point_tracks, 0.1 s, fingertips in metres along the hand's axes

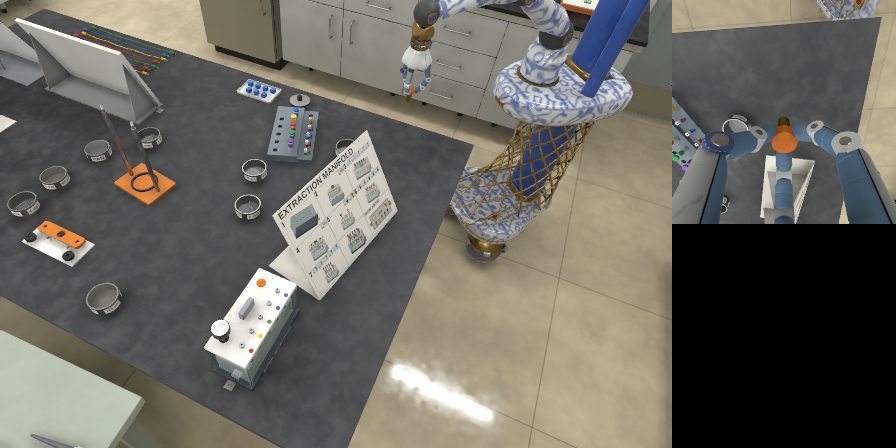R 246 -445 1474, -5 63 78, 52 68 -52, 21, tips 0 -18 146, 16 9 146, -16 9 146. Base. Camera 1924, 4 -63 -78
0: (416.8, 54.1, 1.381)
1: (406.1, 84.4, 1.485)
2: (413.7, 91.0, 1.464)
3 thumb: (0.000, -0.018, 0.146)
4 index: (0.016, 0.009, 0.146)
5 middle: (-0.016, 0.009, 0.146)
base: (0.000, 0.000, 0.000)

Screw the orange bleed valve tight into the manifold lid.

0: (416.7, 54.0, 1.381)
1: (407.4, 85.5, 1.481)
2: (412.2, 89.7, 1.468)
3 thumb: (0.000, -0.002, 0.139)
4 index: (-0.003, -0.002, 0.135)
5 middle: (0.002, -0.001, 0.135)
base: (-0.016, 0.019, -0.002)
